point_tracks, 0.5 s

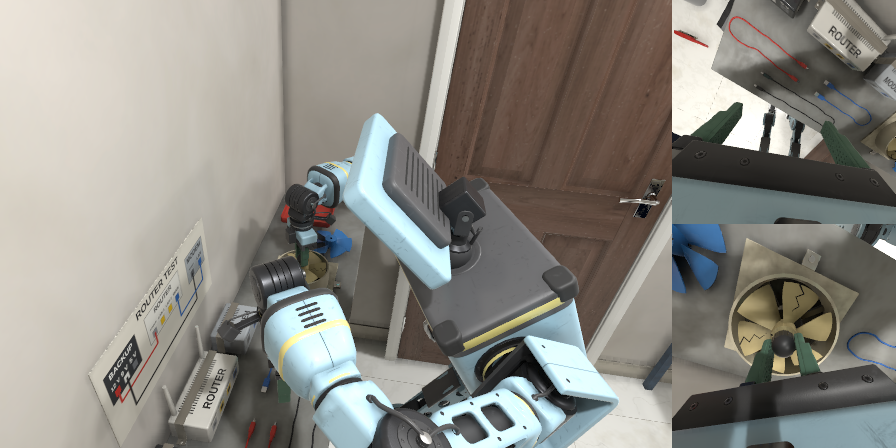R -103 102 1334, -5 81 58, 45 53 -72, 29. L -101 260 811, -5 82 57, -20 -57 80, 110. Base. Camera 946, 5 -82 -57
0: (300.8, 224.7, 1.264)
1: (297.5, 252.5, 1.351)
2: (304.0, 262.2, 1.316)
10: (277.8, 320.5, 0.743)
11: (276.3, 338.4, 0.863)
12: (283.6, 397.7, 0.760)
base: (0.000, 0.000, 0.000)

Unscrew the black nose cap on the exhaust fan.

0: (301.3, 224.4, 1.265)
1: (295.0, 257.2, 1.333)
2: (308.2, 257.0, 1.336)
10: (278.2, 320.2, 0.743)
11: (276.5, 338.2, 0.863)
12: (283.9, 397.4, 0.760)
